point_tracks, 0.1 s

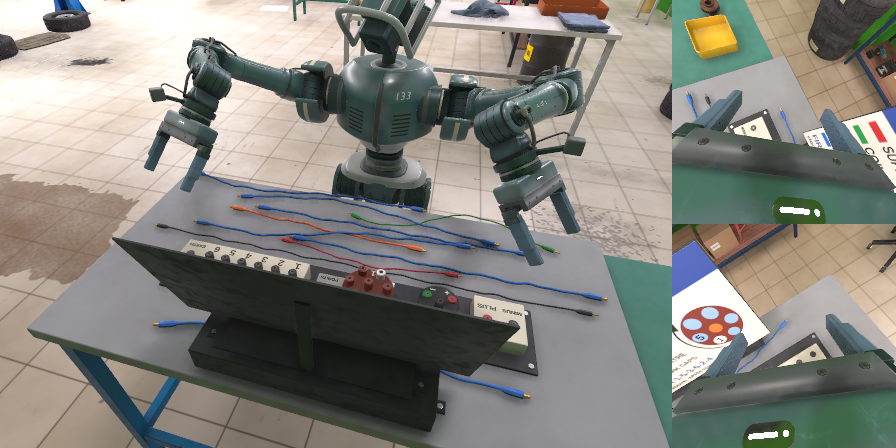R -339 -99 787, -44 90 4, -80 -41 44, 110. L 352 28 630, 44 90 4, -77 40 -49, 110. Base. Camera 779, 1 -76 -65
0: (192.5, 119.9, 0.783)
1: (187.7, 185.6, 0.759)
2: (148.5, 162.9, 0.816)
10: (521.1, 173.6, 0.626)
11: (531.2, 258.4, 0.598)
12: (571.6, 224.3, 0.662)
base: (0.000, 0.000, 0.000)

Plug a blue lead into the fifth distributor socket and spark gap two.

0: (192.4, 121.2, 0.783)
1: (187.7, 186.9, 0.759)
2: (148.4, 164.2, 0.817)
10: (520.5, 175.0, 0.627)
11: (530.5, 259.7, 0.600)
12: (570.9, 225.5, 0.663)
